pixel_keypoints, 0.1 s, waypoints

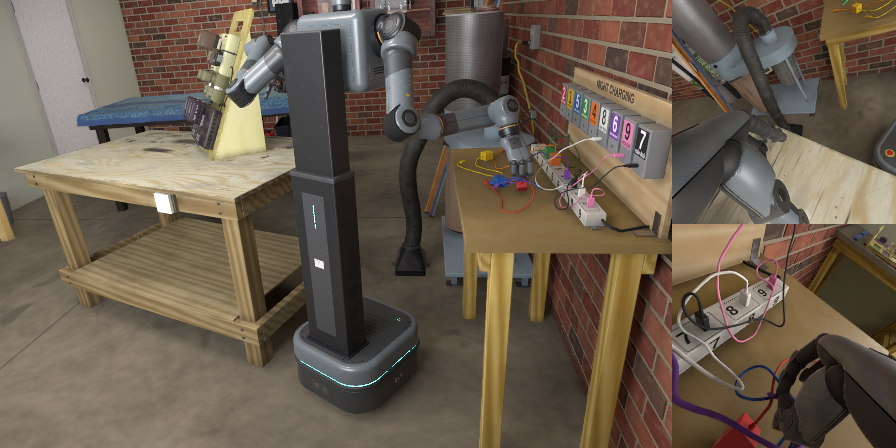R 592 -150 1528, 24 78 57, 4 58 -81, 0, tips 17 39 109, 24 50 110, 6 45 63, -14 43 56. L -252 -558 2122, -3 97 22, -88 8 -47, 71, tips 17 13 122, 29 -104 124, 6 -44 75, -13 -40 67. Base. Camera 1438, -8 -92 -39

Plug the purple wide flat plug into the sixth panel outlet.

R681368507683418499687423492t502512493i499488491m500500500r500500500 L442268500t500499501i500498500m500500500r500500500 B500500500
